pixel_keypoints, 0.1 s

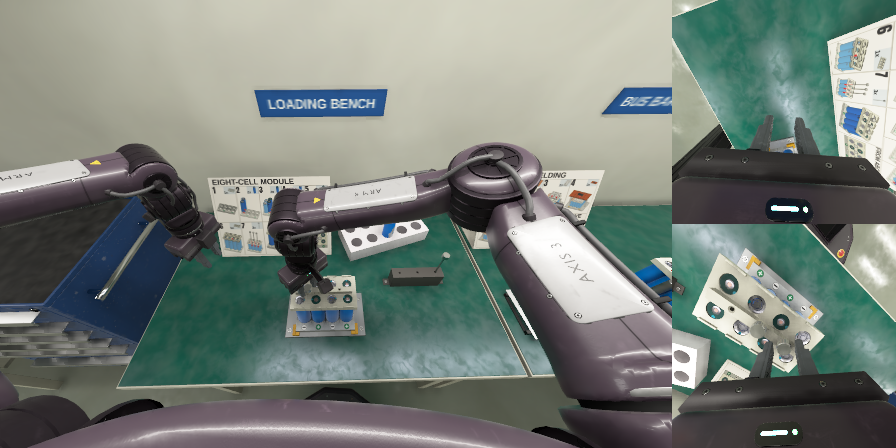R -76 168 597, -1 66 75, -72 52 -46, 30. L -334 90 602, 0 66 75, 32 -71 62, 31. Base. Camera 739, 0 -66 -75

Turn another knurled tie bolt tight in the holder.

R466557499474581507466605493 L354505501 B500500500
